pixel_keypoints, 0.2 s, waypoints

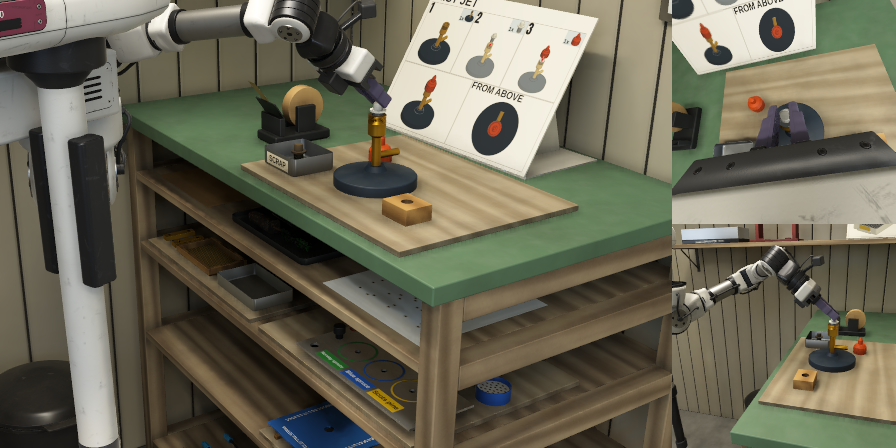R 68 -204 1599, 57 45 68, 62 30 -72, 15. Base. Camera 556, 2 -93 -37

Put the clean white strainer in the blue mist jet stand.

R499253501537314498545317505 B500500500
